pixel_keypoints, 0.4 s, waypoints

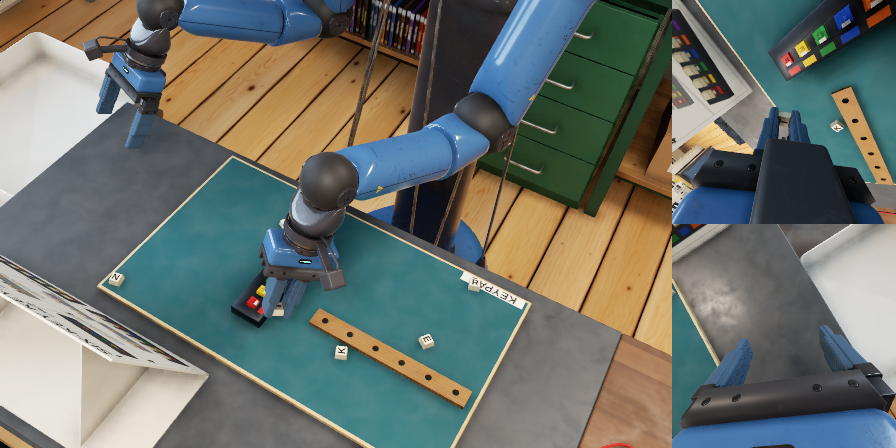R -376 -174 1331, -43 77 48, -62 -63 46, 94. L -83 117 1099, -33 77 54, 91 11 40, 17. Base. Camera 1015, 6 -65 -76

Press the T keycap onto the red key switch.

R306261500 L432504504428589514416582530 B500500500
